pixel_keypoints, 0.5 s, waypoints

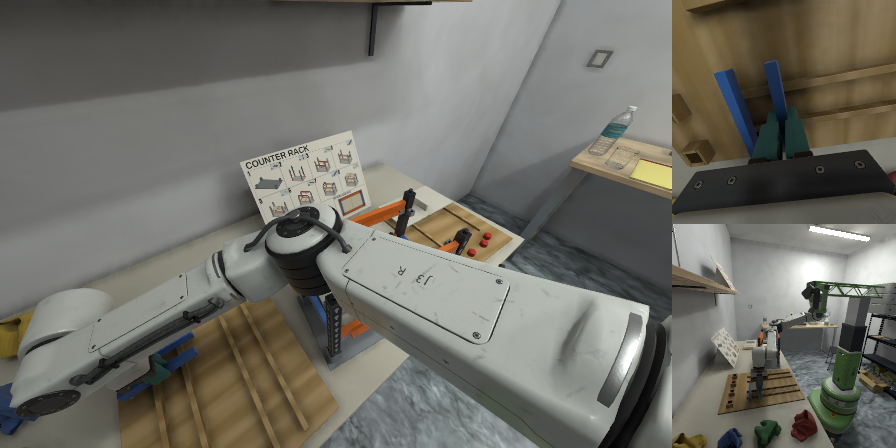R -359 300 467, 0 73 68, 62 54 -58, 11. Base. Head -37 43. Camera 594, 0 -73 -68

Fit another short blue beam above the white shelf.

R354596395380641409384654419 B500500500 E500499
